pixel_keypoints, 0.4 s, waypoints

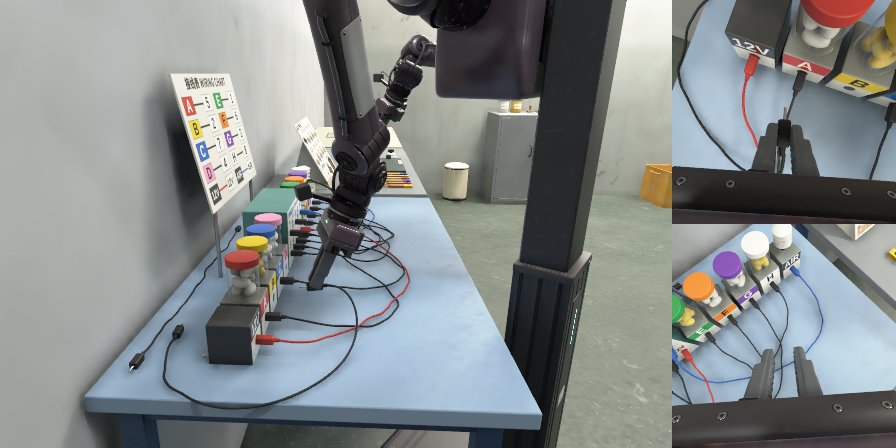R 120 -279 1411, -41 70 59, 63 -25 74, 20. L -36 99 822, -39 89 22, -18 -31 93, 13. Base. Camera 462, 0 -95 -31

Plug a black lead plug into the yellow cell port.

R556316500 L496500584474575584473581601 B500500500
